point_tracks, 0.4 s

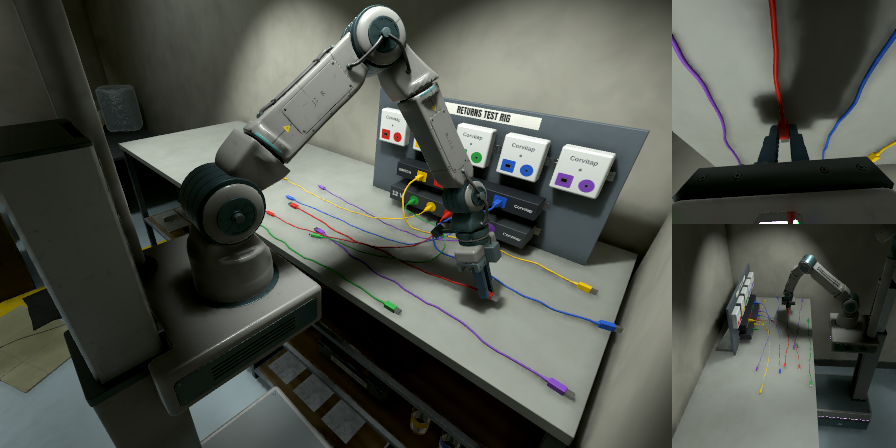R 337 149 775, 30 93 22, 67 -37 65, 14. Base. Camera 551, 2 -86 -51
0: (473.5, 240.4, 0.749)
1: (481.9, 293.1, 0.764)
2: (487.7, 285.7, 0.786)
base: (0.000, 0.000, 0.000)

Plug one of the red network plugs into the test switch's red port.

0: (456.9, 191.6, 0.766)
1: (470.5, 239.3, 0.799)
2: (470.6, 234.9, 0.815)
